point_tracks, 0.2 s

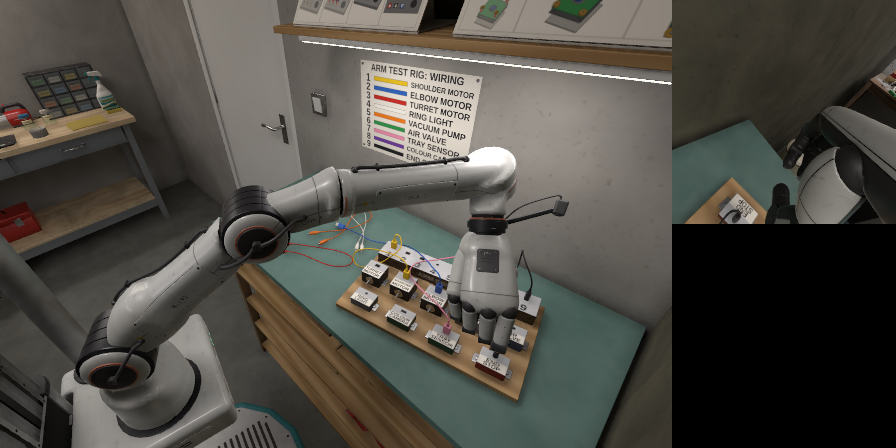R 300 203 626, 22 80 55, -35 59 -72, 11, tips 24 43 155, 25 90 157, 9 61 105, -14 57 94, -31 55 85. Base. Camera 731, -7 -80 -60
0: (497.5, 286.1, 0.560)
1: (494.4, 323.9, 0.637)
2: (494.3, 337.7, 0.614)
3: (0.024, 0.043, 0.155)
4: (0.025, 0.090, 0.157)
5: (0.009, 0.061, 0.105)
6: (-0.014, 0.057, 0.094)
7: (-0.031, 0.055, 0.085)
base: (0.000, 0.000, 0.000)

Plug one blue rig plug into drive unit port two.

0: (497.0, 285.5, 0.560)
1: (494.1, 323.6, 0.638)
2: (494.0, 337.3, 0.615)
4: (0.025, 0.091, 0.157)
5: (0.008, 0.062, 0.105)
7: (-0.030, 0.055, 0.085)
base: (0.000, 0.001, 0.000)
